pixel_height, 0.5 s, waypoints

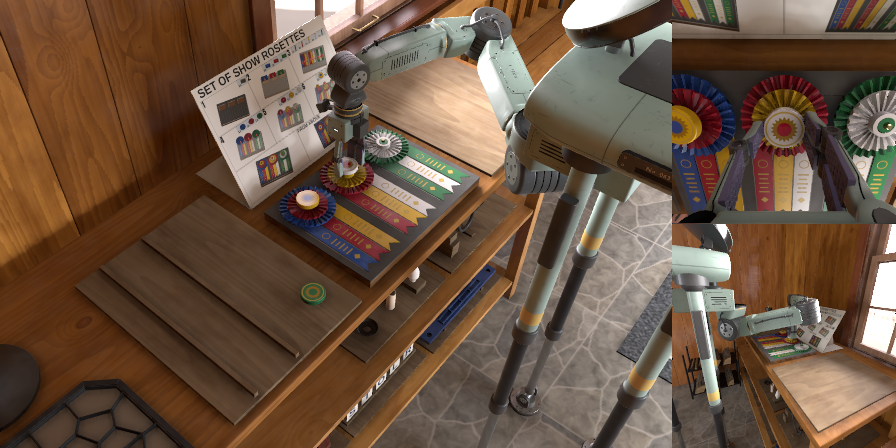R 26 1057 1210, 0 100 0, 65 0 76, 50. Base. Camera 1132, 0 72 69, 100 0 0

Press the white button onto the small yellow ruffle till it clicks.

R346165062501499500490 B500499500
